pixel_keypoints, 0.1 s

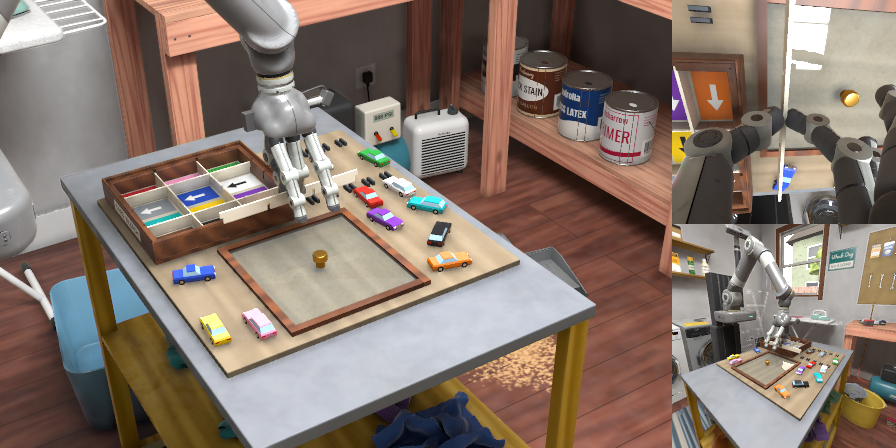R -79 -62 1633, 10 89 44, 49 34 -80, 0, tips 0 -11 175, 30 96 176, 0 10 177, -30 95 177. Base. Camera 914, -4 -85 -52

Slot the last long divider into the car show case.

R411333521418427520423433520t500517492i500500500m500474486r500500500 B500500500
